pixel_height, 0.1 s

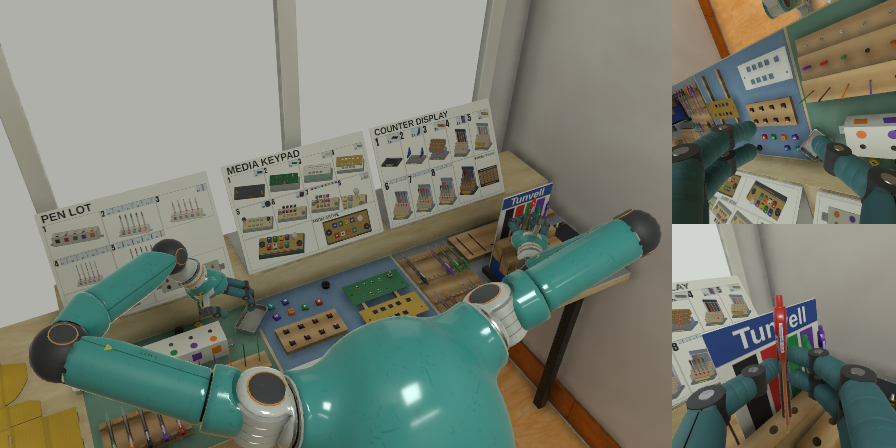R 514 1034 1300, 22 8 97, 97 12 -23, 6, tips 0 -12 145, 12 11 146, -12 11 146. L -223 1024 966, 44 86 23, -88 47 -7, 50, tips 0 34 145, 12 -33 147, -12 -32 146. Base. Camera 1259, 0 63 78, 100 0 0

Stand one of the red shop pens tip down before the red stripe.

R527216219506500485494t500506498i500494498m500495498 L235307235500500500501t500500500i500501500m500500500 B500500500
